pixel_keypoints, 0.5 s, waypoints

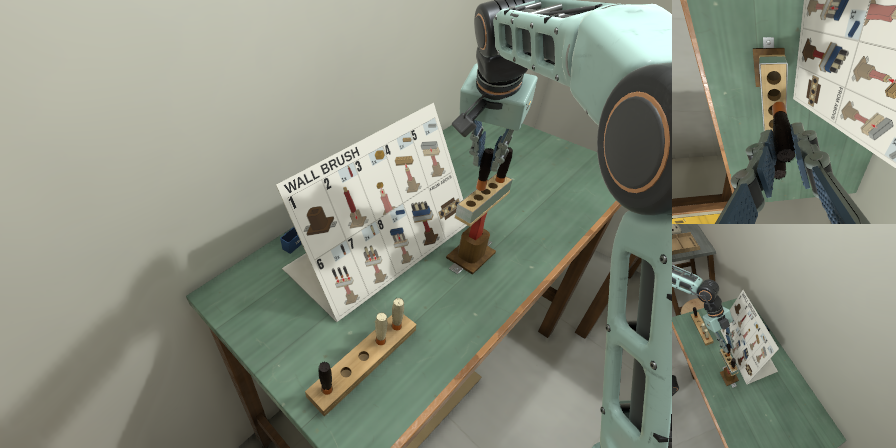R 275 -121 801, 21 47 86, -85 -35 40, 19. Base. Camera 751, -5 -72 -69

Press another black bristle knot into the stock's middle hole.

R663329506664401507649393503 B500500500
